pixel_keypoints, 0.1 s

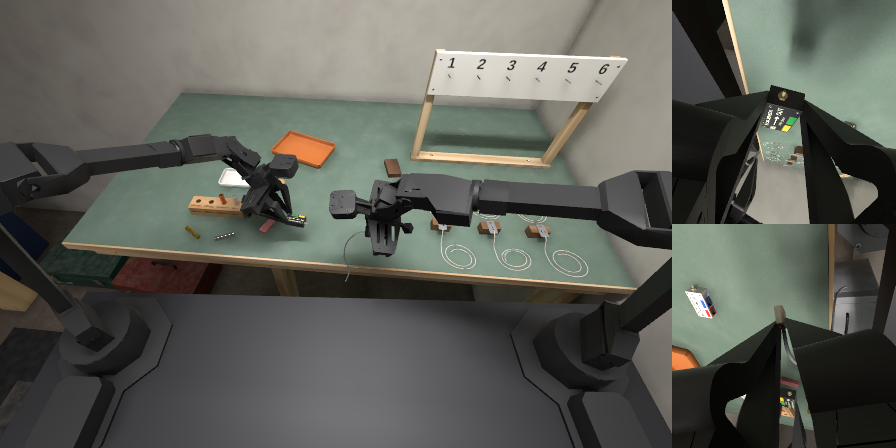R 74 19 675, -21 35 91, -6 93 -37, 5. L -115 -20 721, 51 65 56, 23 -73 64, 24. Camera 640, 0 -62 -78

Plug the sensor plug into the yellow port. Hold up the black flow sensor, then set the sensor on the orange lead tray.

R553466494528497487527508487 L419424500456474483449490491
